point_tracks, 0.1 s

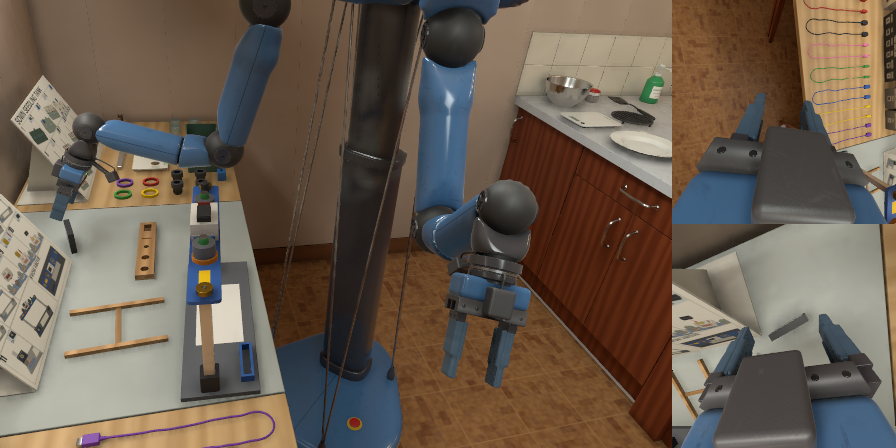R -695 -45 1302, -46 83 32, -18 -44 88, 94. L 179 195 675, -23 97 -6, -97 -23 -11, 51. Base. Camera 813, 8 -85 -52
0: (76.1, 164.5, 1.263)
1: (55.6, 214.8, 1.252)
2: (68.4, 196.4, 1.352)
10: (489.9, 281.5, 0.682)
11: (445.4, 364.9, 0.671)
12: (496.0, 375.8, 0.679)
base: (0.000, 0.000, 0.000)

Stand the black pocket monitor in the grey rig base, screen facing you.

0: (73.6, 165.4, 1.259)
1: (50.7, 214.9, 1.251)
2: (71.4, 197.7, 1.355)
10: (490.2, 281.4, 0.683)
11: (445.6, 364.9, 0.671)
12: (496.2, 375.8, 0.679)
